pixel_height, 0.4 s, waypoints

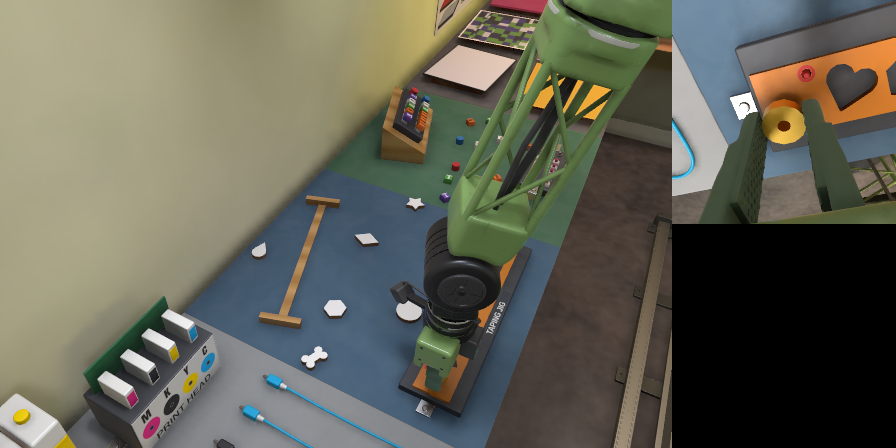R 146 714 458, 0 100 0, 50 0 87, 28. Base. Camera 753, 0 67 74, 100 1 0

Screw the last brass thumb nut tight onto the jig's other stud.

R436380029500500500472 B500500500
